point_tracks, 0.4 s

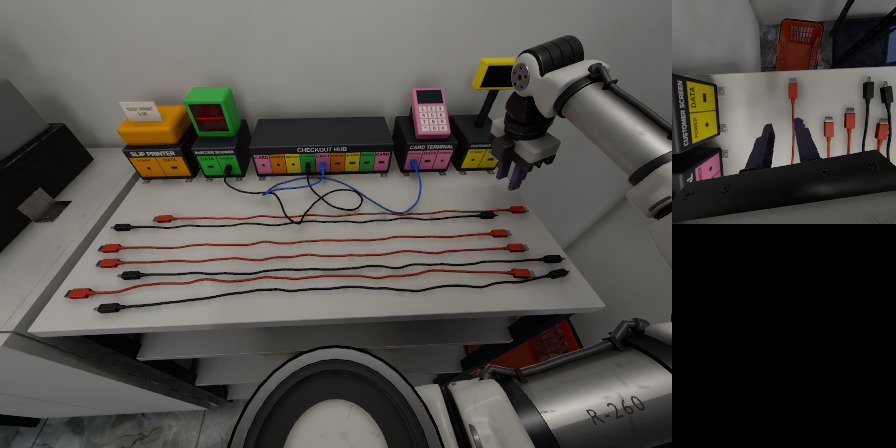R 366 -96 539, 28 58 76, 24 73 -64, 28. Base. Head 0 49. Camera 429, 0 -66 -75
0: (523.6, 128.9, 0.448)
1: (500.1, 171.0, 0.555)
2: (515.2, 184.9, 0.524)
base: (0.000, 0.000, 0.000)
head: (-0.002, 0.849)

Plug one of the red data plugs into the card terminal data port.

0: (542.2, 146.6, 0.469)
1: (520.5, 185.6, 0.571)
2: (532.2, 200.2, 0.540)
head: (-0.002, 0.846)
